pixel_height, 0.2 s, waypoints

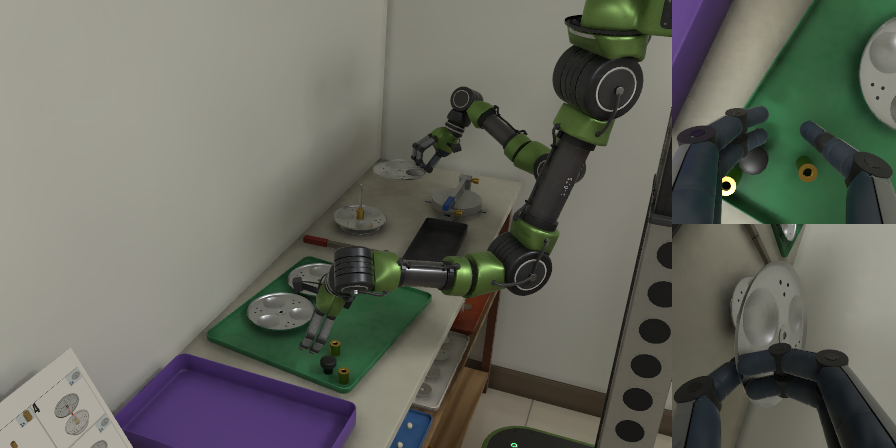R 227 794 1979, -82 42 -40, -38 -91 -18, 0, tips 0 -28 147, 12 -23 114, -12 -22 115. L -36 901 1271, -38 93 2, 4 0 100, 29, tips 0 24 146, 12 -23 147, -12 -22 147. Base. Camera 964, 1 45 89, 100 -2 0

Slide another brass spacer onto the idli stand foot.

R408163168500500500500t500507498i500497497m500497497 L328329063500487500501t500500500i500500500m500500500 B500500500
